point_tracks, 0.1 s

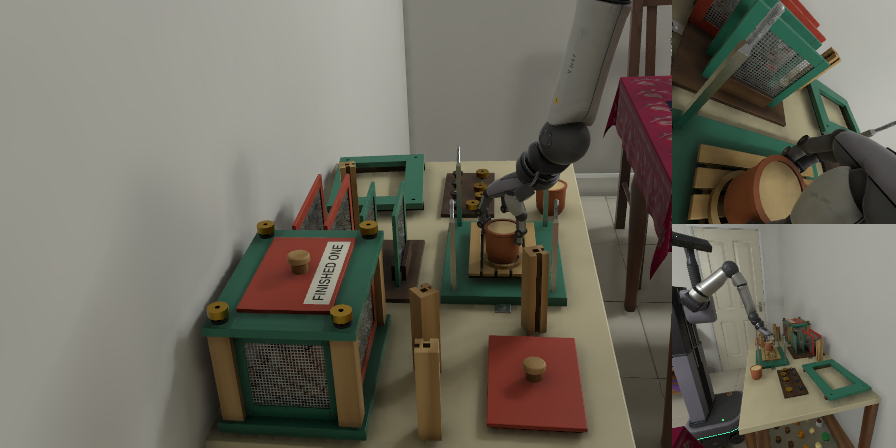R 264 13 1234, 9 89 45, -63 -30 71, 48, tips 13 9 104, 20 70 105, 5 70 105, -8 37 47. Base. Camera 661, -9 -89 -44
0: (502.6, 161.2, 1.180)
1: (519.3, 237.9, 1.210)
2: (485.3, 224.6, 1.259)
3: (0.013, 0.009, 0.104)
4: (0.020, 0.070, 0.105)
5: (0.005, 0.070, 0.105)
6: (-0.008, 0.037, 0.047)
base: (0.000, 0.000, 0.000)

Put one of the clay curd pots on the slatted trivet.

0: (503.0, 164.1, 1.182)
1: (515.8, 239.2, 1.217)
2: (489.0, 228.7, 1.255)
3: (0.014, 0.024, 0.102)
4: (0.020, 0.062, 0.104)
5: (0.005, 0.063, 0.104)
